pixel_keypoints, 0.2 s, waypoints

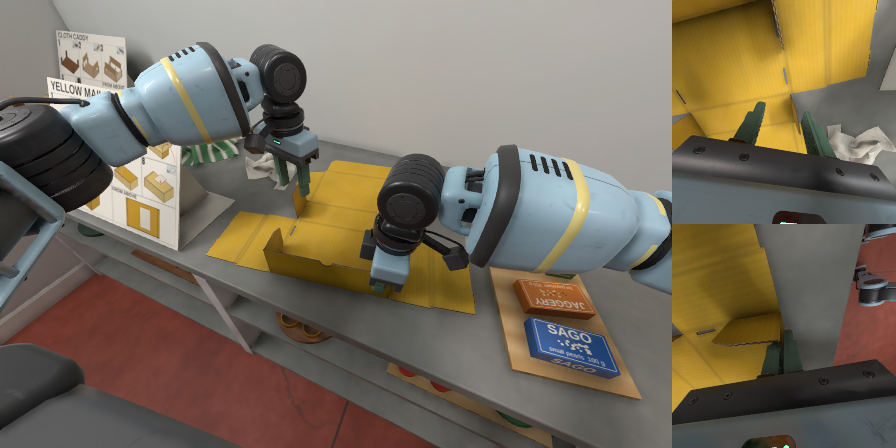R 77 106 455, -7 69 72, -25 69 -69, 3. L -88 -83 539, 1 71 71, -78 -44 45, 50. Base. Camera 1221, 0 -71 -70

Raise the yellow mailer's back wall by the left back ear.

R557525510542583504540595512 L454351563449424543474434569 B500500500
